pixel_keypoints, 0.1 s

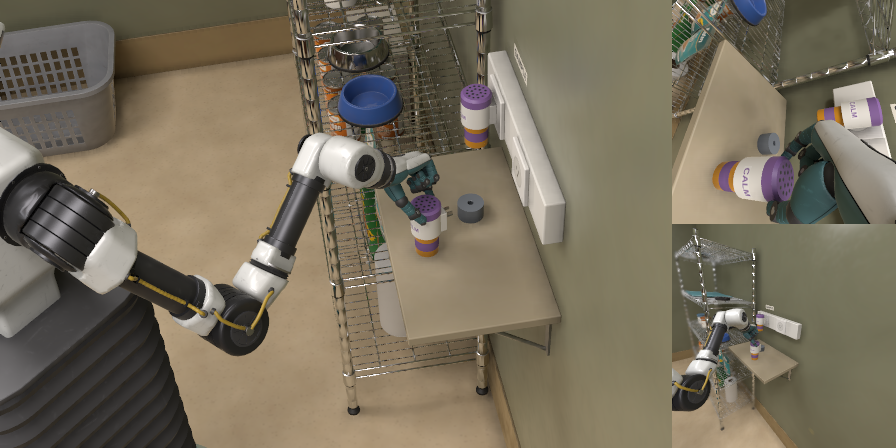R 152 -33 1929, 55 69 48, 34 -70 62, 32, tips 10 13 124, 16 75 125, 6 45 62, -10 43 56, -22 42 51. Base. Camera 1457, -9 -70 -70

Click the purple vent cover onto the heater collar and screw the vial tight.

R557384509580480506594462497t505526495i503476494m500500500r500499500l500500500 B500500500
